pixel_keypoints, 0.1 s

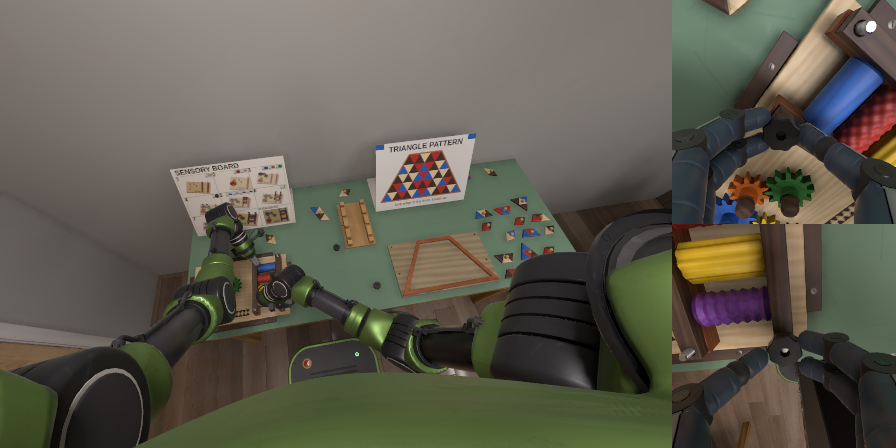R -198 276 912, 0 48 88, 99 -14 8, 24, tips 0 -21 145, 12 19 146, -12 19 146. L -317 131 1006, -1 47 88, 65 67 -35, 19, tips 0 18 144, 12 -19 146, -12 -17 146. Base. Camera 1025, 0 -48 -87

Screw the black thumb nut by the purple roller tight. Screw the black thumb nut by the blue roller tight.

R435604494436626487447609504t500500500i500501499m500502500 L407529496417553497416544495t500493498i500507498m500506498 B500500500
